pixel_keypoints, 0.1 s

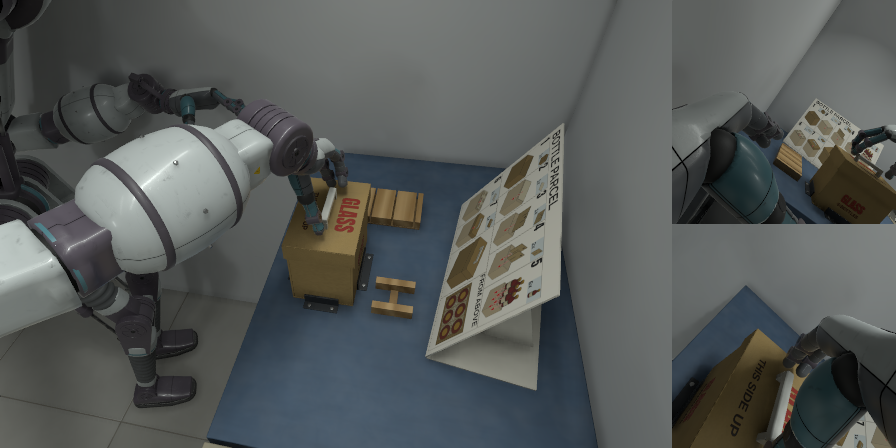R -18 -42 850, 27 70 66, 24 -71 66, 103, tips 21 -3 153, 30 121 155, 6 119 154. L -291 -233 1119, 48 79 -39, -87 48 -9, 119, tips 21 13 152, 30 -130 154, 6 -130 154. Camera 776, -3 -70 -72

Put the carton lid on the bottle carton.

R463361466476478470491414469t500499500i500498500m500500500 L364307500
